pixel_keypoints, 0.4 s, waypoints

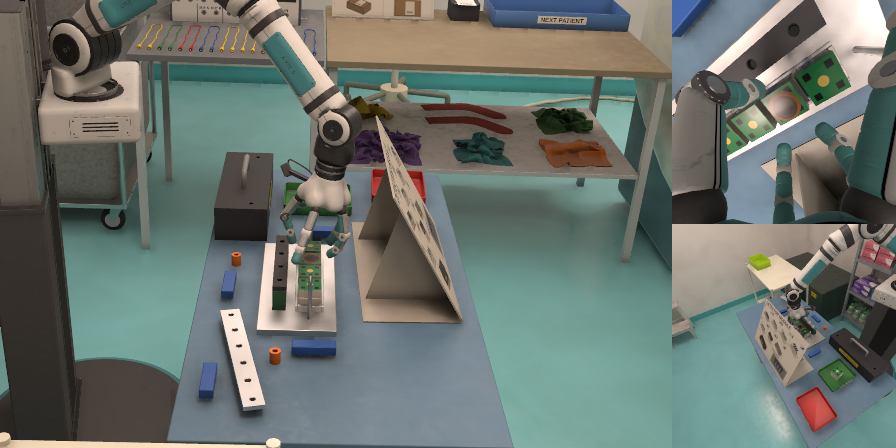R -45 34 1888, -21 87 44, 98 18 11, 69, tips 0 -41 147, 113 -37 129, 25 35 148, -25 35 148, -112 -36 130. Base. Camera 1802, 4 -89 -45

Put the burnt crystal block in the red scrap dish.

R488454504458529504494538503t500511496i498500501m493491496r507490496l500500500 B500500500
